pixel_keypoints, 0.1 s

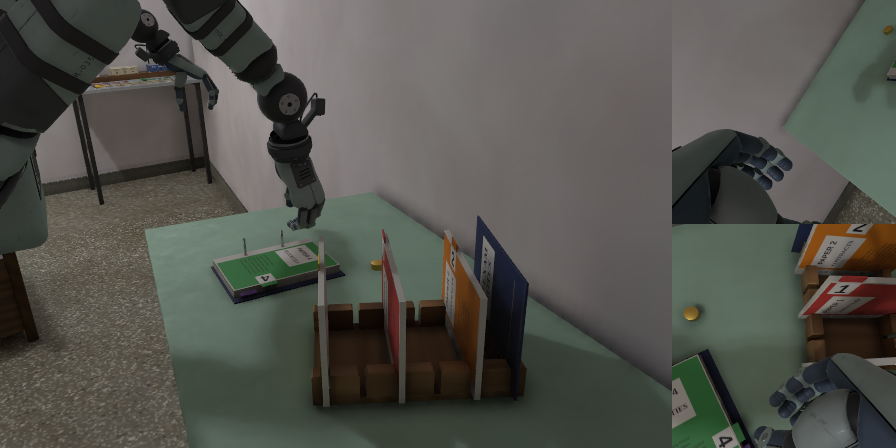R -64 -23 903, -31 47 83, 58 78 -23, 19, tips 13 24 104, 17 55 105, 3 55 105, -10 55 102. L -322 -274 1276, 3 93 37, -98 10 -18, 50, tips 13 -8 105, 18 -70 105, 3 -71 105, -10 -71 102. Base. Camera 488, -4 -93 -37

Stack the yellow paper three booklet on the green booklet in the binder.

R485370460454431460473459459t500500500i500501500m500500500r500500500 L354241500343324500378321500t500500500i500500500m500500500r500500500 B500500500
